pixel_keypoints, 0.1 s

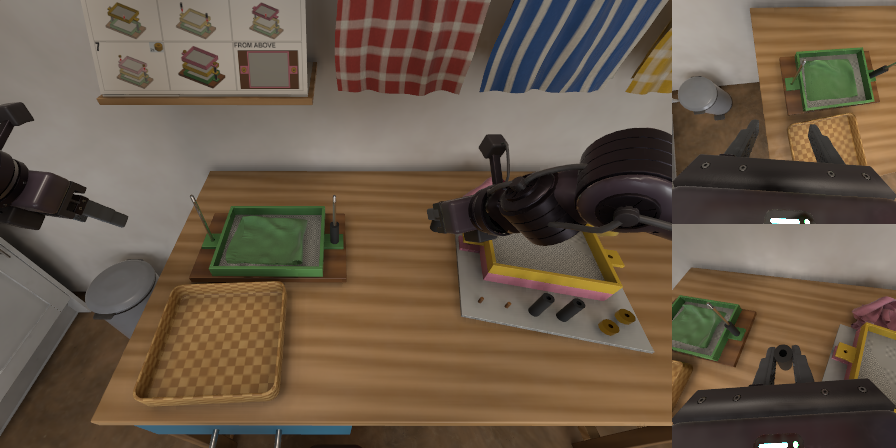R 191 -21 536, -20 -2 98, 96 -21 19, 21. L -384 -12 475, 17 30 94, 97 11 -21, 69. Base. Head 0 47. Camera 595, 0 -68 -73

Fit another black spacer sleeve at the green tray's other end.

R629462511578474506587469502 L173441501 B500500500
